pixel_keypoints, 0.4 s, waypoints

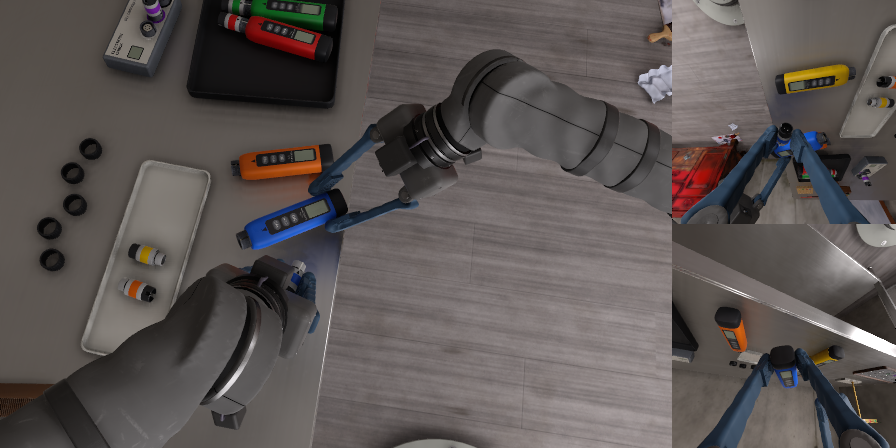R -5 -25 774, -68 40 61, 41 90 -13, 34. L -52 64 695, 14 -9 99, -91 -40 9, 20. Camera 798, 1 -34 -94

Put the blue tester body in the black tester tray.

R581332523506419495517436507 L427613502446573500463584503
